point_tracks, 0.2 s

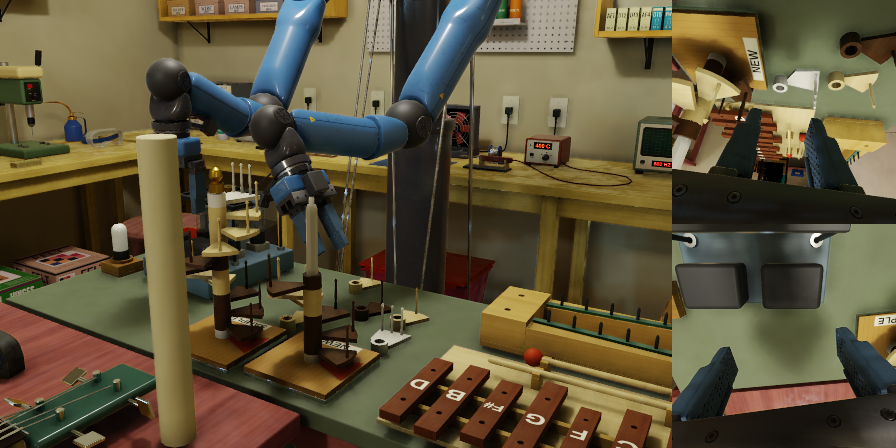R -296 -38 1182, 0 96 26, 87 13 -47, 94. L -13 34 1042, 43 89 -18, 68 -19 70, 43. Camera 461, 0 -96 -26
0: (171.1, 137.6, 1.151)
1: (152.7, 198.9, 1.209)
2: (199.3, 205.9, 1.156)
10: (296.4, 179.5, 1.063)
11: (340.3, 239.6, 1.064)
12: (313.6, 247.9, 1.020)

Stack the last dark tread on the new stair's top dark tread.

0: (171.2, 137.6, 1.151)
1: (152.8, 199.0, 1.209)
2: (199.4, 205.9, 1.156)
10: (295.5, 185.7, 1.077)
11: (340.6, 242.9, 1.089)
12: (319.4, 252.3, 1.039)
